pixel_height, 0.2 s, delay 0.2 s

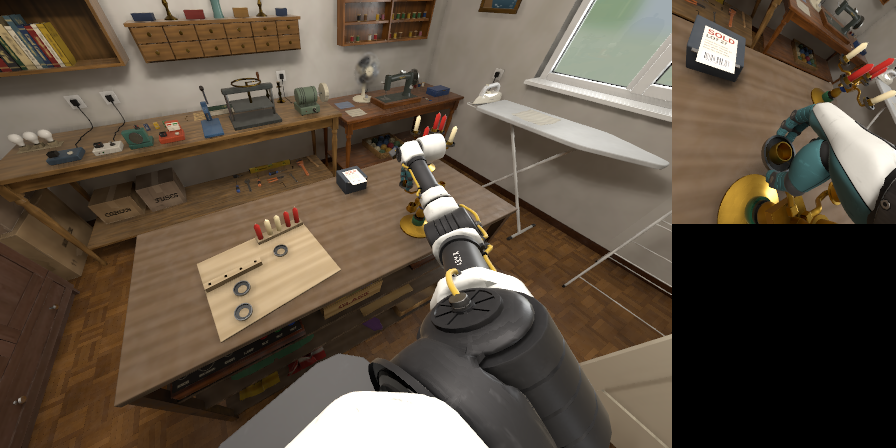R 275 522 725, 3 100 -2, 4 2 100, 47, tips 15 15 124, 24 76 125, 6 77 125, -10 43 56, -22 41 51. Base. Head -37 46. Camera 696, 0 72 69, 100 0 0

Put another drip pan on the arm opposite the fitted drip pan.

R405182174500500500512t500495500i499507500m500506500r500499503l500499503 B500500500 E500500
